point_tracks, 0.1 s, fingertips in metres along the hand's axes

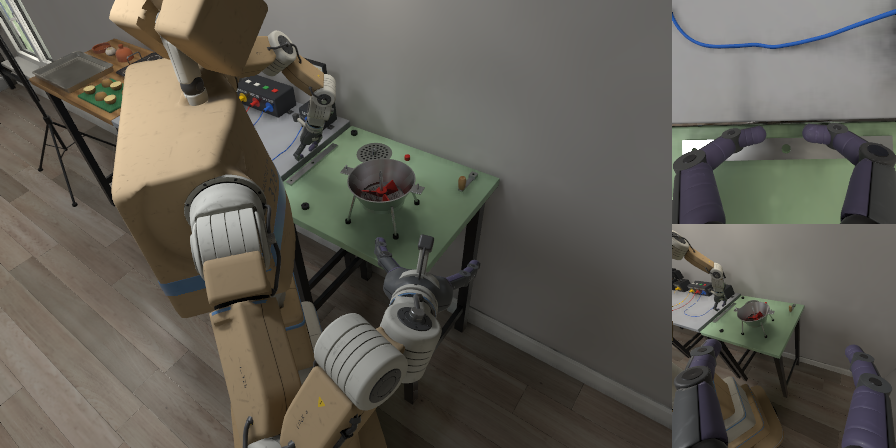R 141 49 757, 27 -36 89, 95 22 -20, 126, tips 0 -74 146, 0 74 147. L -106 -243 1698, -23 48 84, 61 -60 51, 33, tips 0 26 130, 0 -25 131. Base. Camera 1046, -10 -70 -70
0: (416.2, 291.7, 0.650)
1: (379.8, 243.6, 0.771)
2: (472.9, 265.8, 0.743)
3 thumb: (0.000, -0.074, 0.146)
4 index: (0.000, 0.074, 0.147)
10: (311.2, 131.3, 1.597)
11: (309.5, 149.3, 1.712)
12: (299.6, 157.4, 1.685)
13 thumb: (0.000, 0.026, 0.130)
14 index: (0.000, -0.025, 0.131)
base: (0.000, 0.000, 0.000)

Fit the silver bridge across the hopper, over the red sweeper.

0: (416.2, 291.7, 0.650)
1: (379.7, 243.5, 0.772)
2: (472.9, 265.7, 0.743)
10: (311.3, 132.5, 1.601)
11: (309.6, 150.4, 1.717)
12: (299.7, 158.3, 1.690)
13 thumb: (0.000, 0.025, 0.130)
14 index: (0.000, -0.024, 0.131)
base: (0.000, 0.000, -0.001)
